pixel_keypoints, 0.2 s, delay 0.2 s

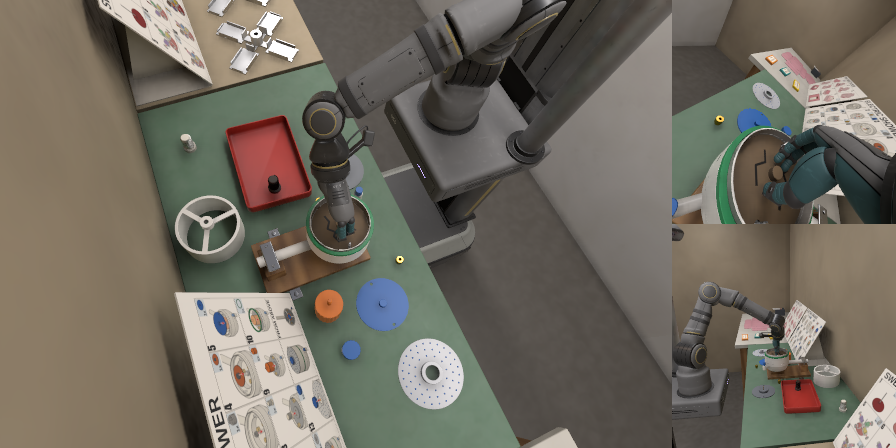R 8 -3 735, -6 38 92, 22 91 -36, 24, tips 13 19 104, 20 57 106, 5 56 105. Base. Camera 804, 5 -38 -92

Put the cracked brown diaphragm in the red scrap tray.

R508454502501484500505509504t500500500i500491500m500492500 B500500500
